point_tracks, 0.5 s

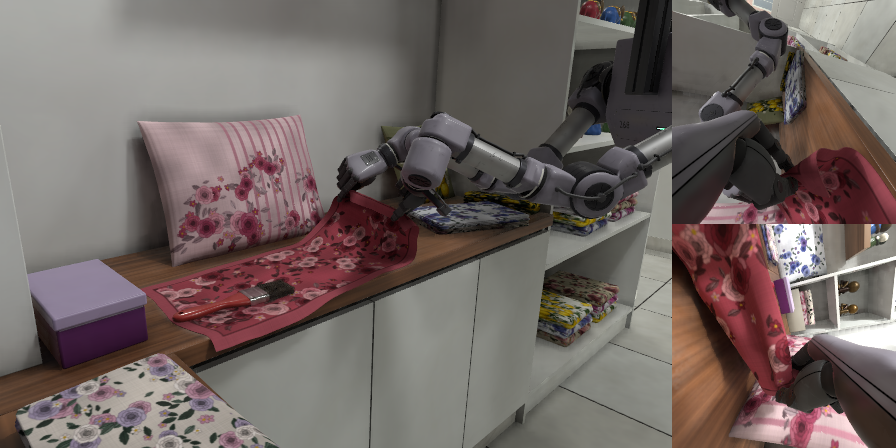R 16 -72 1236, -59 63 51, -63 3 -77, 0, tips 13 43 124, 21 56 125, 5 46 63, -12 43 56, -28 40 51. L 144 -24 1067, -45 58 68, -59 39 -71, 1, tips 14 -27 123, 20 -40 122, 5 -45 63, -12 -43 55, -28 -40 51. Base. Camera 376, 1 -96 -27
0: (370.8, 162.5, 1.175)
1: (343.8, 195.1, 1.244)
2: (338.9, 194.9, 1.228)
3: (0.013, 0.043, 0.124)
4: (0.021, 0.056, 0.125)
5: (0.005, 0.046, 0.063)
6: (-0.012, 0.043, 0.056)
7: (-0.028, 0.040, 0.051)
10: (432.0, 177.4, 0.985)
11: (397.7, 213.9, 1.059)
12: (402.4, 210.4, 1.074)
13: (0.014, -0.027, 0.123)
14: (0.020, -0.040, 0.122)
15: (0.005, -0.045, 0.063)
16: (-0.012, -0.043, 0.055)
17: (-0.028, -0.040, 0.051)
base: (0.000, 0.000, 0.000)

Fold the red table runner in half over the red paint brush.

0: (369.9, 162.2, 1.173)
1: (342.9, 194.8, 1.241)
2: (338.0, 194.7, 1.226)
3: (0.016, 0.053, 0.120)
4: (0.020, 0.046, 0.121)
5: (0.005, 0.045, 0.063)
10: (431.4, 176.9, 0.982)
11: (397.1, 213.5, 1.057)
12: (401.5, 210.2, 1.071)
13: (0.016, -0.035, 0.121)
14: (0.019, -0.032, 0.118)
15: (0.005, -0.044, 0.063)
16: (-0.012, -0.043, 0.056)
17: (-0.027, -0.040, 0.051)
base: (0.076, 0.063, 0.000)
